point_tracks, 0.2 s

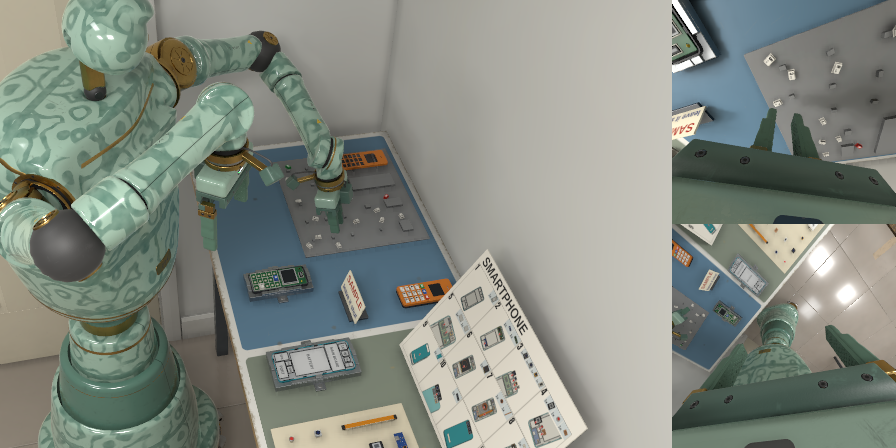R -173 -10 1374, -8 72 69, -31 64 -70, 110. L 1 -1 2027, 12 74 66, 26 -67 70, 22. Base. Camera 1465, 7 -72 -69
0: (224.3, 157.9, 1.292)
1: (241.1, 191.2, 1.420)
2: (208.0, 243.7, 1.329)
10: (329.4, 182.8, 1.948)
11: (337.9, 216.5, 2.042)
12: (333.3, 228.6, 2.013)
base: (0.000, 0.000, 0.000)

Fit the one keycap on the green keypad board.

0: (224.5, 157.9, 1.292)
1: (241.3, 191.3, 1.420)
2: (208.2, 243.7, 1.329)
10: (344.6, 173.2, 1.976)
11: (351.5, 204.5, 2.075)
12: (352.7, 216.8, 2.045)
